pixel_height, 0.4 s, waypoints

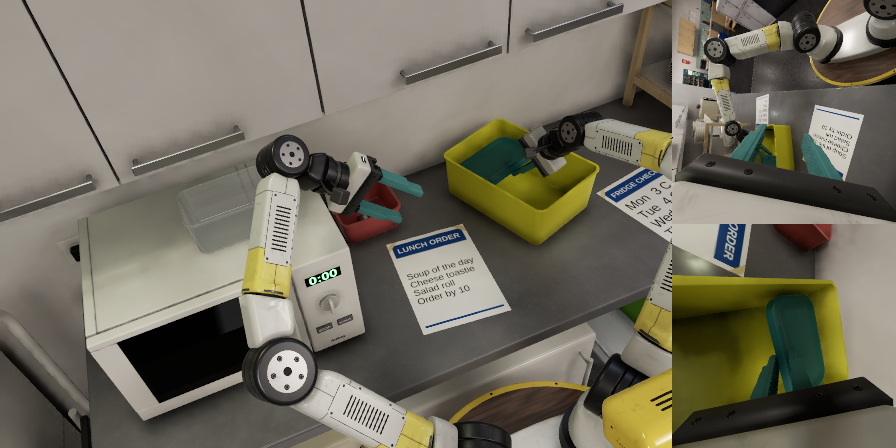R 312 1049 1208, -40 76 51, -47 -65 60, 19. L 16 791 841, 77 62 13, -61 78 -11, 60. Camera 1155, -10 70 71, 99 15 0

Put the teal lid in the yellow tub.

R512181053500500500490 L404202364500500500500
